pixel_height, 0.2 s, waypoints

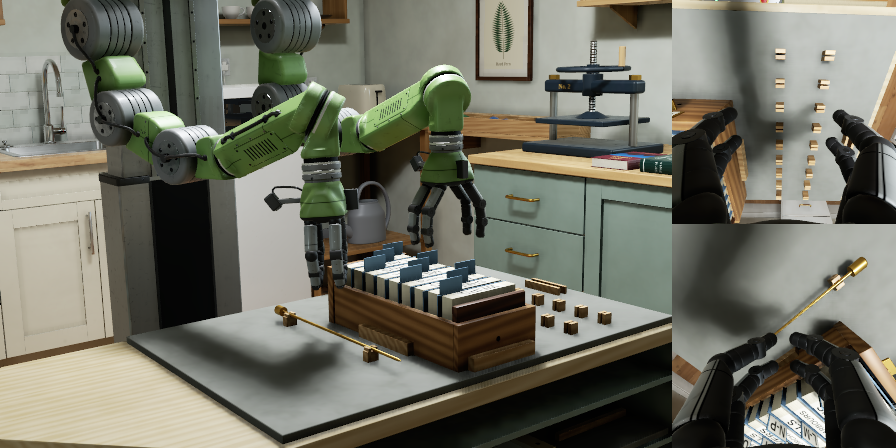R -20 336 1319, 4 99 -10, 10 10 99, 13, tips 18 -15 147, 18 14 146, -18 15 147, -18 -15 146. L 193 321 1561, 2 100 -2, 82 0 57, 107, tips 18 63 147, 18 -60 147, -18 -59 147, -18 61 147. Base. Camera 446, -1 19 98, 100 3 0

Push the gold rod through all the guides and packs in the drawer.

R311287090510580500500t500500500i500501500m500500500r500500500 L445233122502500501498t500498500i500500500m500499500r500500500 B500499500
